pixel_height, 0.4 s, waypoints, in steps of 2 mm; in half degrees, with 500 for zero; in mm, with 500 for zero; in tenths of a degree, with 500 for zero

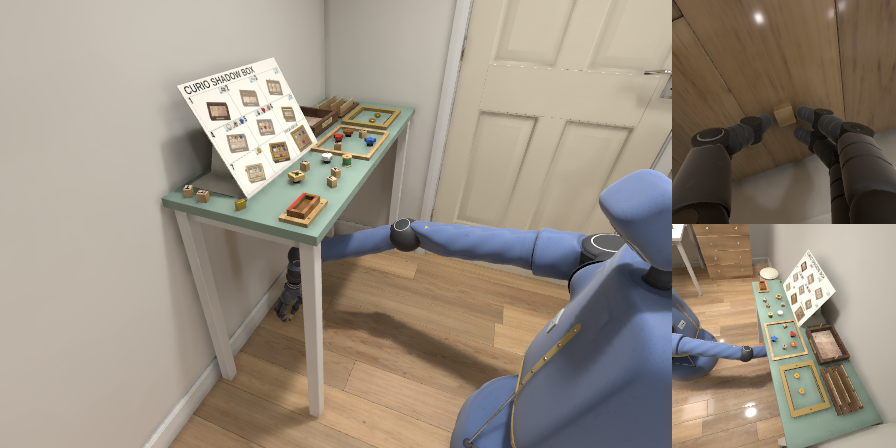R -203 1231 1099, -19 98 1, -70 -12 -70, 29, tips 0 -26 177, 15 25 179, -15 25 178. Base. Camera 1258, 0 56 83, 100 -1 0

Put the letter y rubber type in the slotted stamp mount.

R288313013500499500488t500506500i500494499m500494500 B500500500
